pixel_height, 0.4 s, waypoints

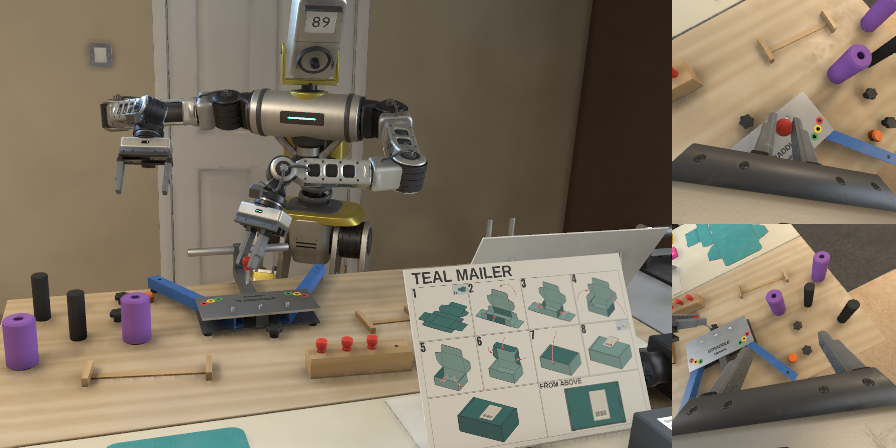R -422 404 1594, 4 74 -67, -100 0 -5, 92. L -168 518 1447, -30 84 -45, -84 0 55, 20. Base. Camera 670, 1 28 96, 100 -4 0

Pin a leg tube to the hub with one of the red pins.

R141187266 L211267121496519502480 B500500500
